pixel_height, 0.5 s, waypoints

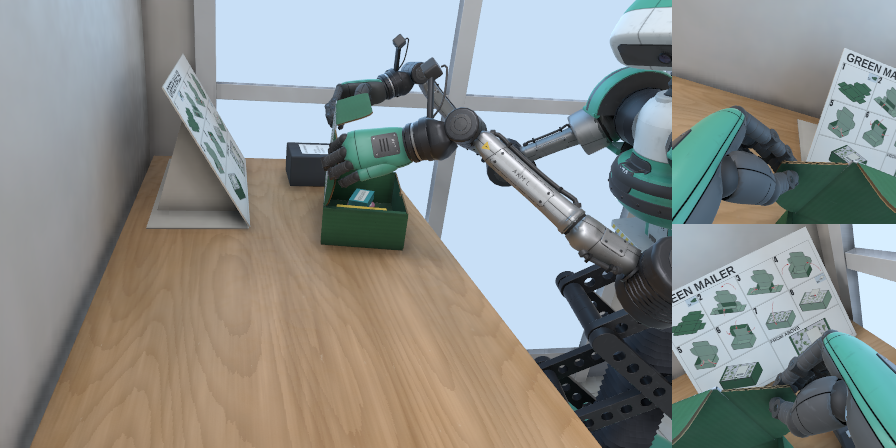R 23 272 1195, -41 54 -73, -87 -2 48, 0, tips 15 38 124, 21 50 125, 4 55 126, -13 60 122, -28 50 109. L 27 270 877, -41 54 74, 88 2 48, 1, tips 15 -41 125, 21 -54 126, 4 -59 126, -12 -56 122, -27 -53 110. Base. Camera 454, 3 41 91, 100 -8 0

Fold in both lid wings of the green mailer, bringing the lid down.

R345118181500526500500t502515495i500492496m500493497r500498499l500499500 L352156183502474500499t502482493i499508496m501505498r500503498l500500500 B500500500
